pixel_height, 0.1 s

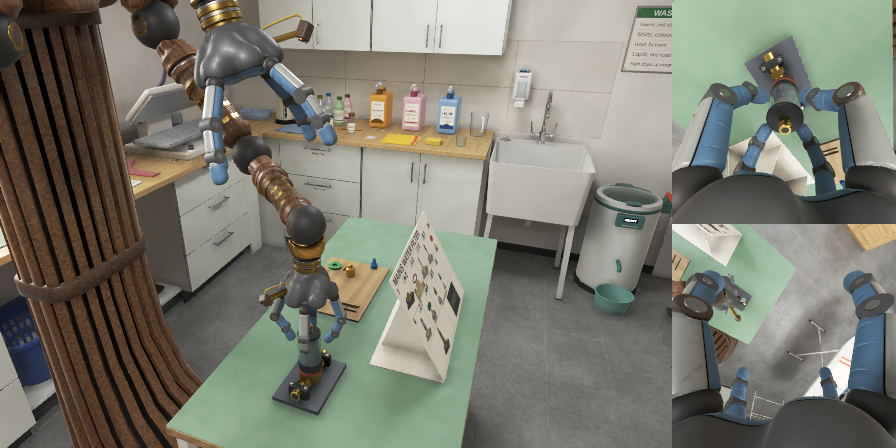R -102 200 679, 31 94 -15, -50 3 -87, 195, tips 0 -110 179, 109 0 179, 0 109 179, -109 0 179. L -65 695 859, -1 100 0, -100 -1 9, 64, tips 0 42 179, 42 0 179, 0 -42 179, -42 0 179. Base. Camera 847, 0 43 90, 100 0 0

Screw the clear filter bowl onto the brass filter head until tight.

R268149647t500500500i500500500m500500500r500500500 L308334152500451499499t500500500i500500500m500500500r500500500 B500500500
